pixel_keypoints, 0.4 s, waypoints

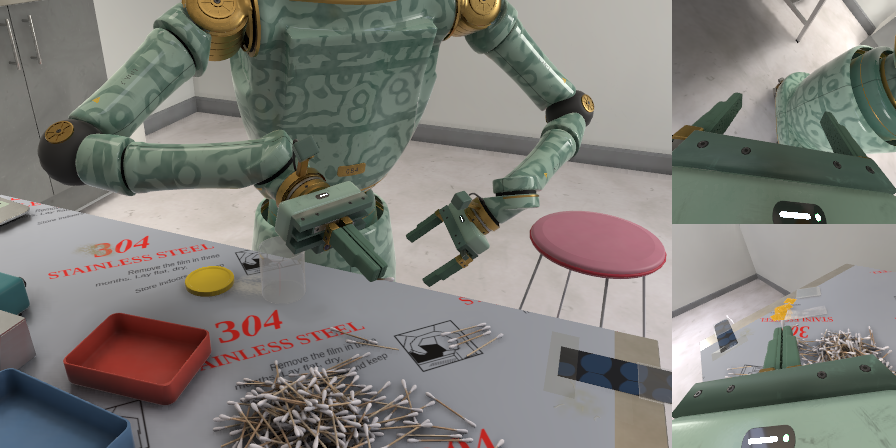R 42 49 672, 60 62 -51, -78 28 -56, 1. L 163 63 1119, -76 56 32, -16 -65 74, 110. Camera 1134, 0 -89 -46

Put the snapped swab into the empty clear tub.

R416464491501529548496538547 L637495500
